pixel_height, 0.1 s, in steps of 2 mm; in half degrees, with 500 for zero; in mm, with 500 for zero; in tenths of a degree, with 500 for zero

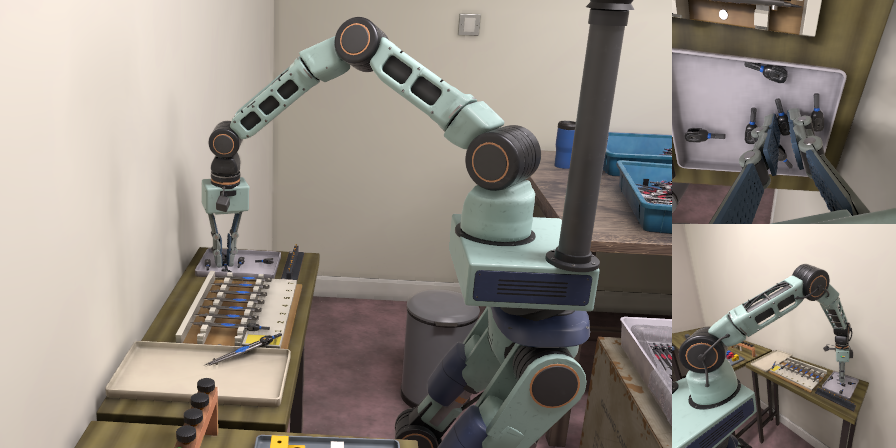R -231 645 1600, -4 100 9, -94 -1 -33, 13. Base. Camera 1471, 1 33 94, 100 -4 0

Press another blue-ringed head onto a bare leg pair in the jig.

R223254415500500500487 B500500500
